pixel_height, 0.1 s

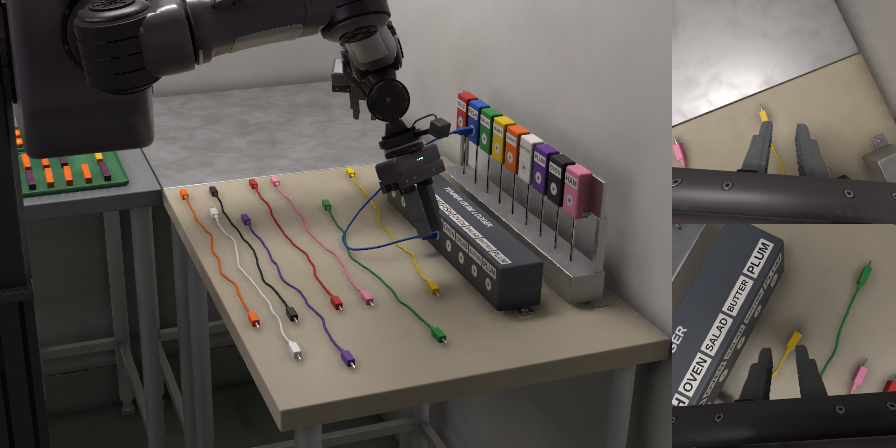R 148 711 1612, 32 90 -30, -64 -3 -77, 23. L 57 669 2061, 7 88 47, 99 0 -15, 23. Base. Camera 812, 0 40 92, 100 0 0

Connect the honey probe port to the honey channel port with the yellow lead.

R430240080500516498500 L356119120500482500500 B500500500
